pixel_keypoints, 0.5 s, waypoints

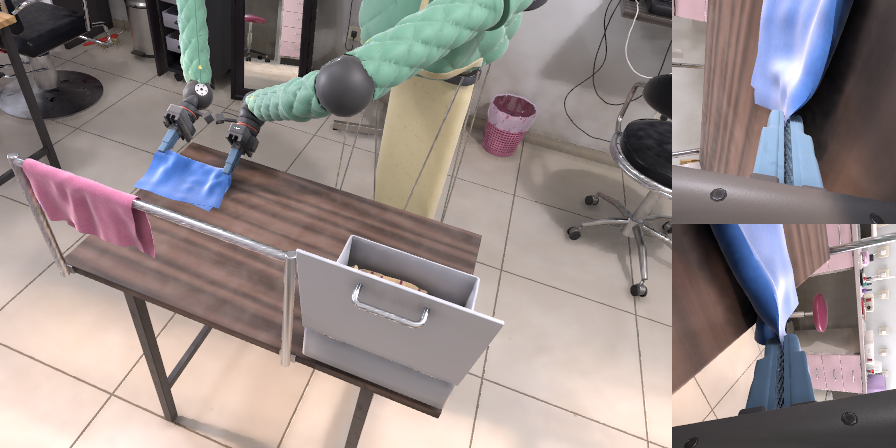R -491 -212 1390, -36 85 -38, -5 -43 -90, 3. L -299 -148 1352, -35 91 -22, 10 27 96, 3. Camera 1653, 10 -72 -69

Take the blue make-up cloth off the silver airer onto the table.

R349340502331392504327384499 L409363503394422505391416499
